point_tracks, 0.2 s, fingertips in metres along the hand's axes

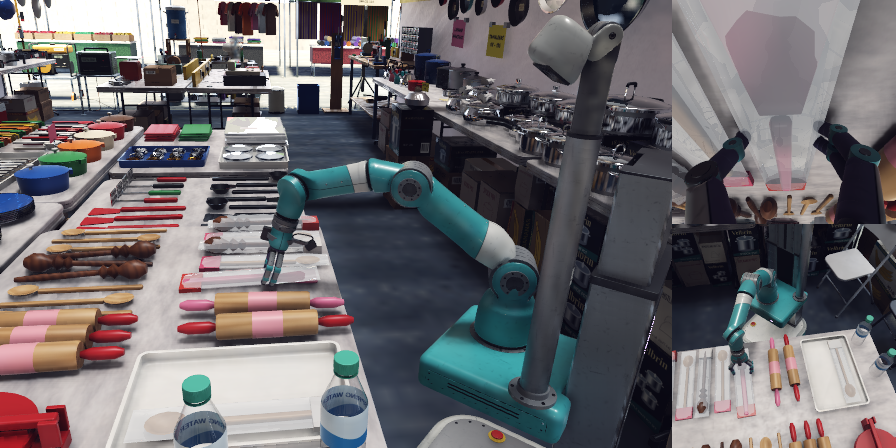R -166 121 1260, -33 90 29, 17 36 -92, 62, tips 0 -41 122, 10 36 123, -10 36 123. Camera 599, 3 -93 -37
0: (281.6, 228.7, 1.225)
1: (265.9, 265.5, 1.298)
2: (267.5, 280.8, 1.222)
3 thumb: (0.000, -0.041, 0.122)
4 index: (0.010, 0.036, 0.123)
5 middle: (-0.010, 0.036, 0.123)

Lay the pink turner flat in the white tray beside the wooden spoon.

0: (281.7, 219.6, 1.216)
1: (265.9, 258.4, 1.282)
2: (267.1, 270.6, 1.220)
3 thumb: (0.000, -0.019, 0.119)
4 index: (0.010, 0.018, 0.121)
5 middle: (-0.010, 0.018, 0.121)
